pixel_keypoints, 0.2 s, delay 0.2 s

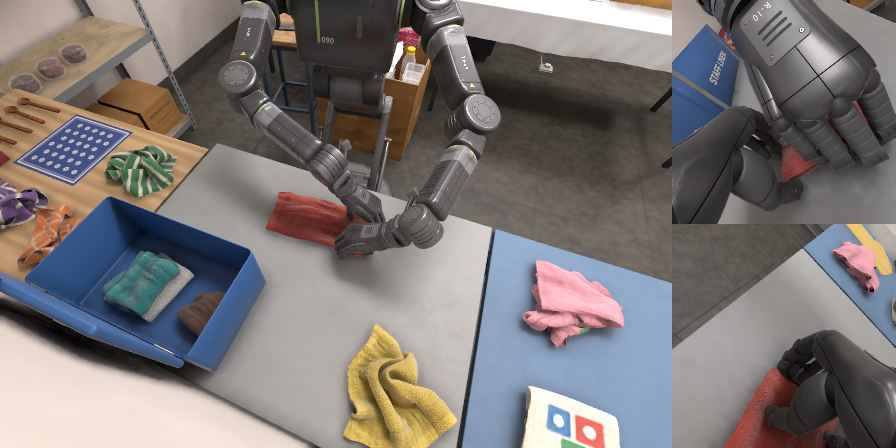R 72 -14 863, -7 52 85, 96 26 -8, 44, tips 15 18 125, 21 76 125, 4 77 125, -13 74 122, -28 77 110. L 53 64 812, -11 51 85, 96 28 -4, 41, tips 15 -19 124, 21 -75 125, 4 -75 125, -13 -74 122, -28 -75 110. Base. Camera 1514, 0 -54 -84

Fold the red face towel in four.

R531451502520489500527492504t503529493i499485497m500490498r500494500l500494500 L526501503522537504514533502t502473493i500515497m500509498r500506500l500506500 B500500500
